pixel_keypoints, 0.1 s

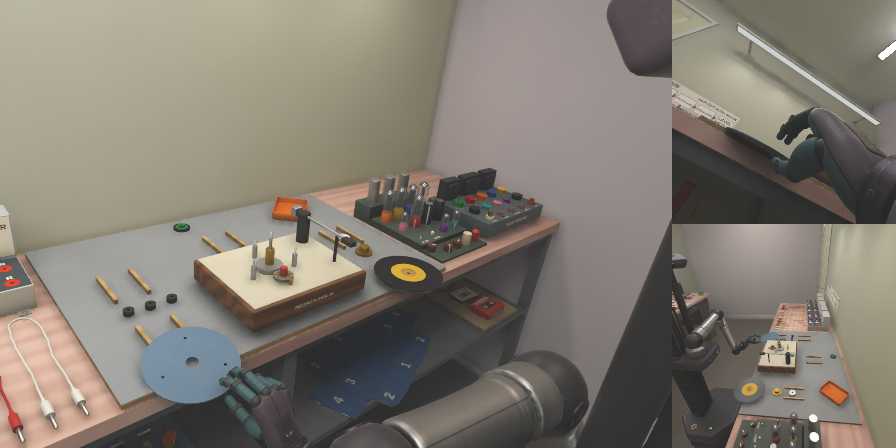R -180 285 859, -78 -26 57, 3 -92 -38, 29, tips 15 25 124, 24 68 125, 6 69 126, -10 40 66, -21 39 59. Base. Camera 637, 11 -91 -41

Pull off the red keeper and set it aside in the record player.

R448784457403760472400723478t500500500i500499499m500500500r500500499l500500500 B500500500
